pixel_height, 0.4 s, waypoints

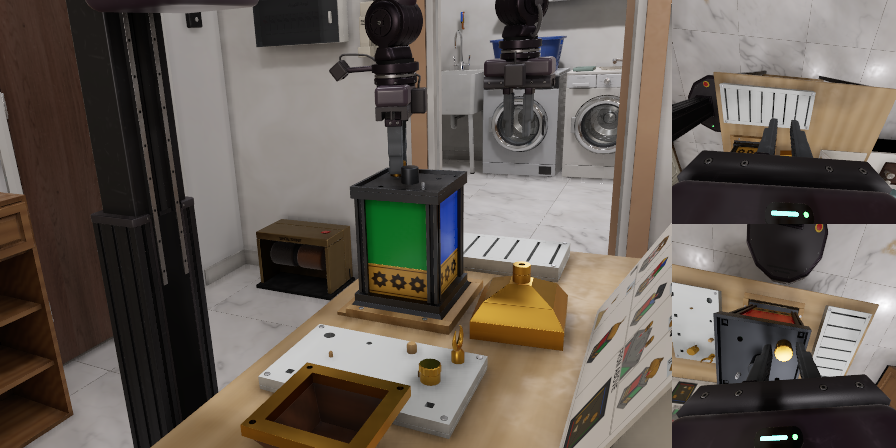R 85 189 917, 0 100 0, 23 0 97, 34. L 310 169 1055, 0 100 0, 88 0 -47, 18. Base. Camera 376, -2 29 96, 100 6 0

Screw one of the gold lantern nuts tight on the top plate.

R397162187500411500500 L517128207499501500500 B500500500
